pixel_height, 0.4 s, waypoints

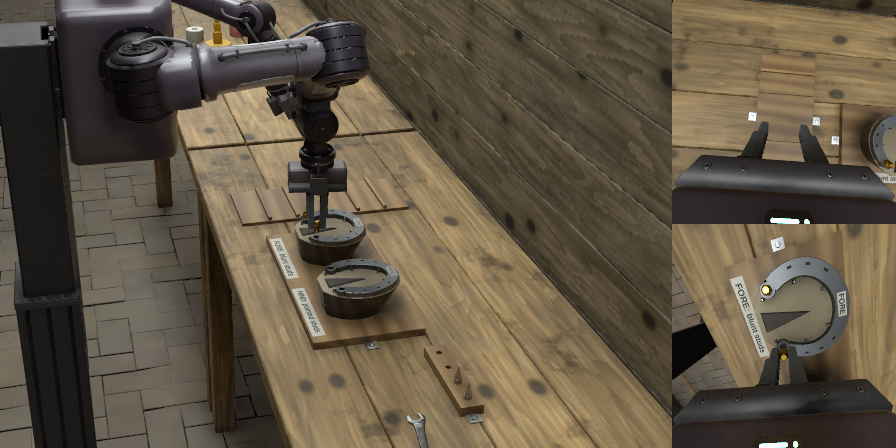R -23 916 1811, 0 100 -1, 100 0 9, 12. L -51 860 2130, 41 90 10, 25 -1 -97, 44. Camera 1029, 1 45 89, 100 -2 0

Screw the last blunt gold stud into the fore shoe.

R316222110500500500488 L306132170500502501500
